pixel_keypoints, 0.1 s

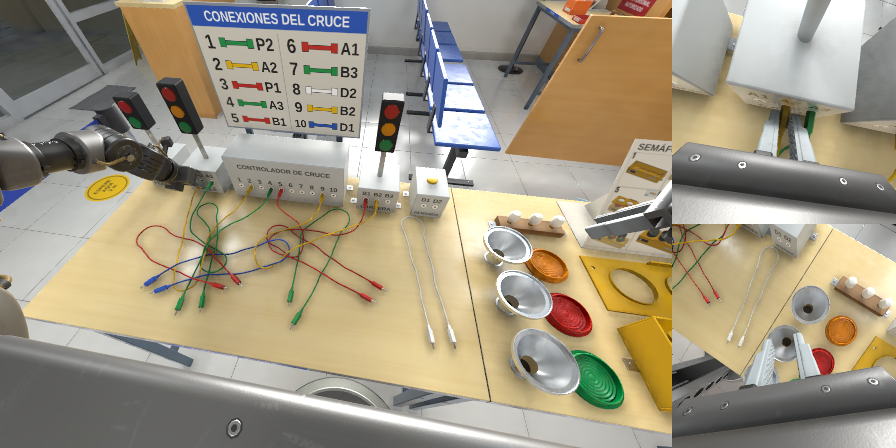R 431 3 406, -25 30 92, 81 -46 36, 26. L -449 -132 816, 9 10 99, 99 12 -10, 14. Base. Camera 616, 0 -62 -78

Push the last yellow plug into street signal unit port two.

R875458497758511498770492498 L334422497368440497355437498 B500500500
